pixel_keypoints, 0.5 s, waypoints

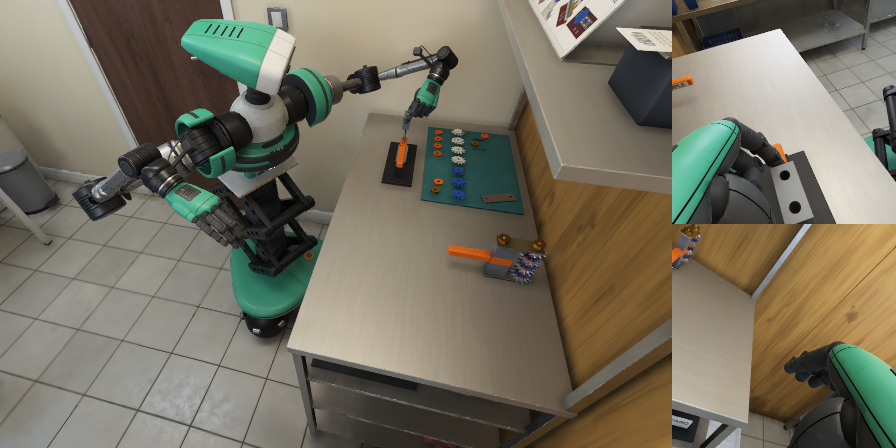R -247 20 773, 29 76 58, 83 10 -54, 96, tips 15 -12 123, 21 106 124, 4 106 125, -13 107 122, -28 104 102. L 258 -384 1240, -42 56 71, 22 -70 68, 32, tips 14 -14 124, 15 -78 125, 6 -45 63, -10 -43 56, -22 -42 51. Base. Camera 815, -1 -70 -71

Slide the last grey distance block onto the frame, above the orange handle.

R361446500 L590304512570341507569348515t502482497i502518497m500500500r500500500l501501500 B500500500
